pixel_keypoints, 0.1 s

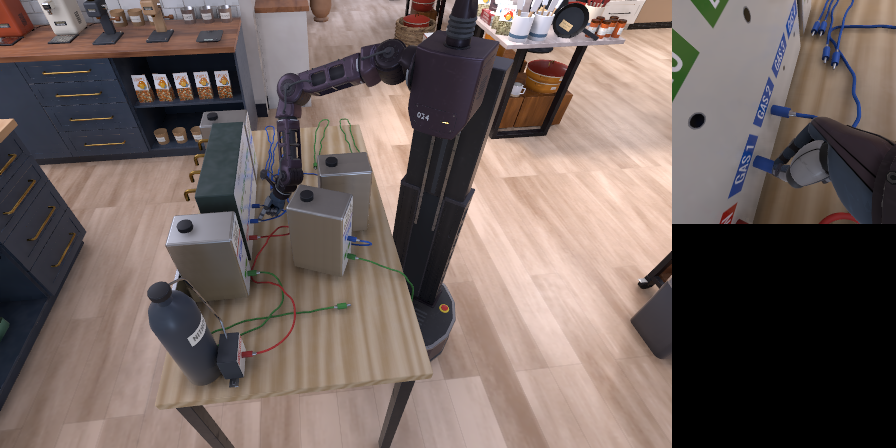R -262 -25 1274, -57 82 1, -8 -6 99, 0, tips 12 34 104, 14 42 105, 6 37 59, -8 34 52, -18 34 47. Base. Camera 1830, 0 -70 -71

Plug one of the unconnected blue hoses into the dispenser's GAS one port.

R444446500423488496425488504t501490500i499512500m500500502r500499503l500500501 B500500500
